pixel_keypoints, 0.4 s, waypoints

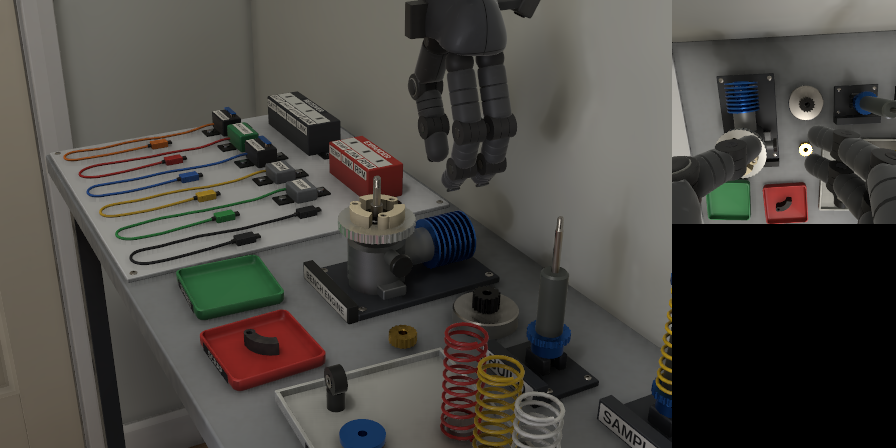R 113 -67 932, 2 89 45, 34 42 -84, 43, tips 0 -33 176, 15 32 178, -15 32 178. Camera 529, -1 -90 -45

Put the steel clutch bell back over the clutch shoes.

R642226486604400472667416502t500500501i500500500m500500500
